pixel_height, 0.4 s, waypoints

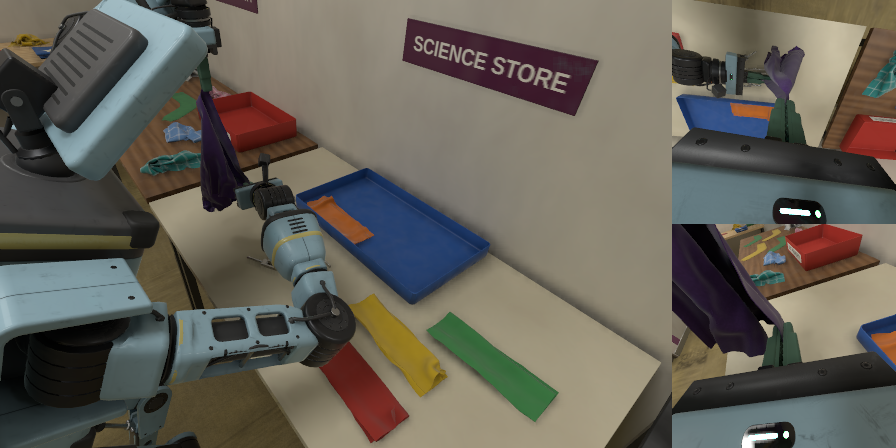R -218 540 844, -46 34 82, 87 -1 49, 2. L -285 281 859, 0 100 0, -52 0 86, 2. Base. Camera 714, 1 62 79, 100 -2 0

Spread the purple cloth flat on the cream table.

R252183209485496491498 L201081436500500500498 B500500500
